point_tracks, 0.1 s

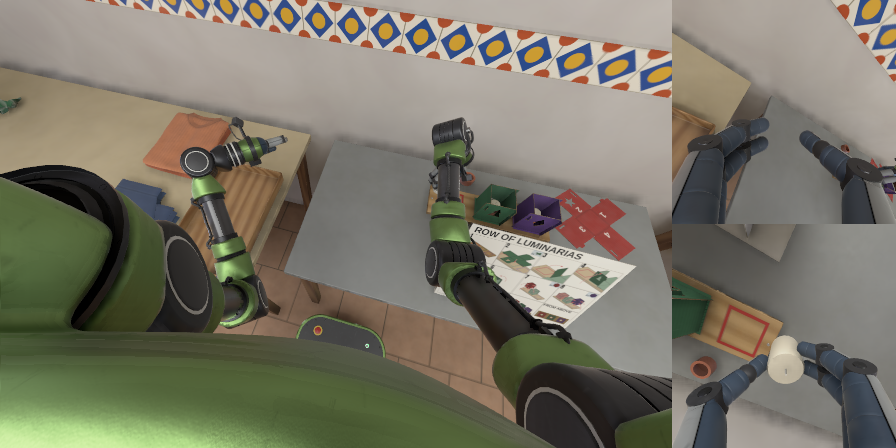R 368 -142 864, 0 48 87, -96 23 -13, 30, tips 0 -24 145, 12 22 146, -12 25 146. L -179 -245 758, 41 -42 81, 85 -13 -50, 33, tips 0 26 145, 12 -24 146, -12 -24 146. Base. Camera 908, 0 -44 -90
0: (456.6, 156.9, 0.759)
1: (448.6, 180.3, 0.867)
2: (435.2, 183.4, 0.861)
3: (0.000, -0.024, 0.145)
4: (0.012, 0.022, 0.146)
5: (-0.012, 0.025, 0.146)
10: (248.3, 149.0, 0.661)
11: (282.3, 139.2, 0.745)
12: (269.5, 144.3, 0.771)
13: (0.000, 0.026, 0.145)
14: (0.012, -0.024, 0.146)
15: (-0.012, -0.024, 0.146)
base: (0.000, 0.000, 0.000)

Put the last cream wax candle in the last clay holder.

0: (456.5, 156.7, 0.759)
1: (446.5, 180.6, 0.866)
2: (437.2, 182.8, 0.862)
3: (0.000, -0.018, 0.143)
4: (0.012, 0.018, 0.145)
5: (-0.012, 0.019, 0.145)
10: (248.2, 149.0, 0.662)
11: (282.2, 139.2, 0.745)
12: (269.4, 144.3, 0.772)
15: (-0.012, -0.025, 0.147)
base: (-0.001, -0.055, -0.003)
